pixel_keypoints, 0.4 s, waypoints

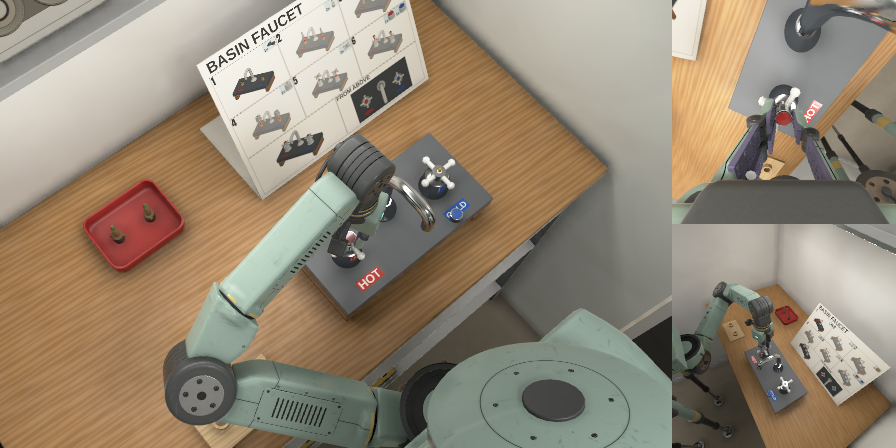R 23 19 1267, -4 38 92, 93 35 -10, 21. Base. Camera 1328, 5 -38 -92

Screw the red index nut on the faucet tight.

R518472500498509500528525499 B500500500
